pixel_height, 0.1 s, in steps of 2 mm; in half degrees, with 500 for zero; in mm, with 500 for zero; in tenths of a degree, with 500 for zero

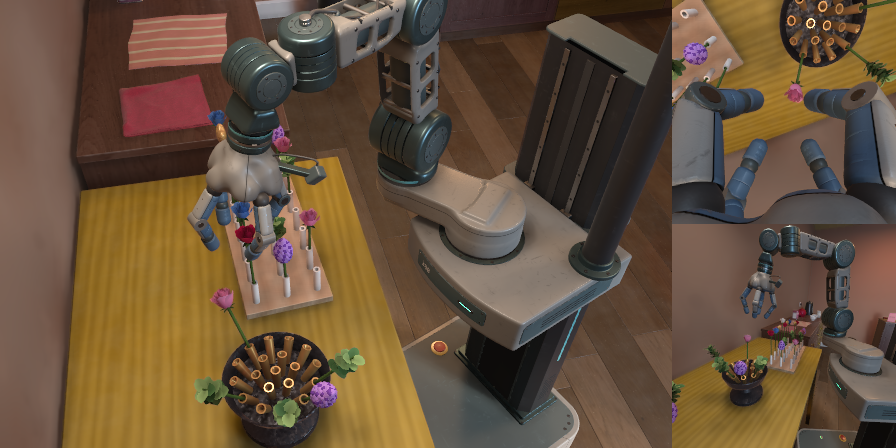R -142 723 694, -18 98 -10, -80 -20 -57, 63, tips 0 -41 158, 41 0 158, 0 41 158, -40 0 158. Base. Camera 1847, 0 71 70, 100 0 0

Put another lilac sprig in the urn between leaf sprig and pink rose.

R245201567494497503499t500499500i500500500m500500500r500500500 B500500500
